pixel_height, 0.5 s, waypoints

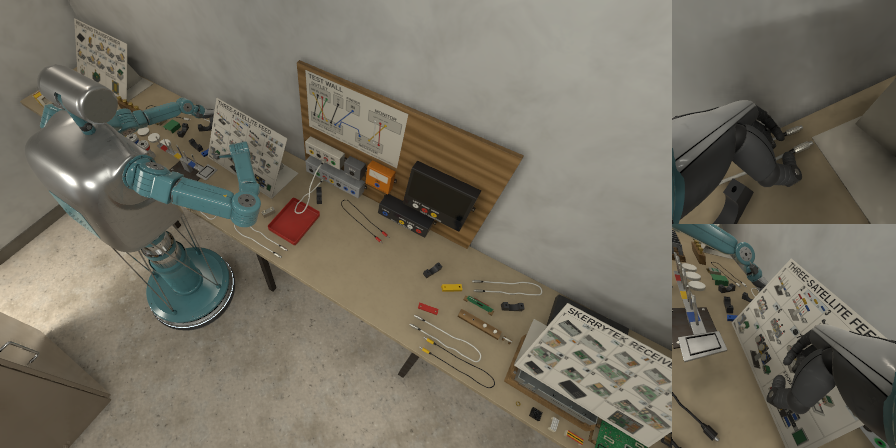R -413 1238 1093, -26 96 1, 2 0 100, 11, tips 18 29 107, 17 66 108, 7 43 74. L -558 1389 1456, 37 88 -28, -59 0 -80, 12, tips 17 -28 106, 18 -66 107, 6 -43 74. Base. Camera 1418, 0 84 54, 100 -1 0

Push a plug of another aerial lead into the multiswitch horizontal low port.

R237162179500500500501t500500500i500500500m500501500 L228130018495485491494t500495498i501508497m500500498 B500500500
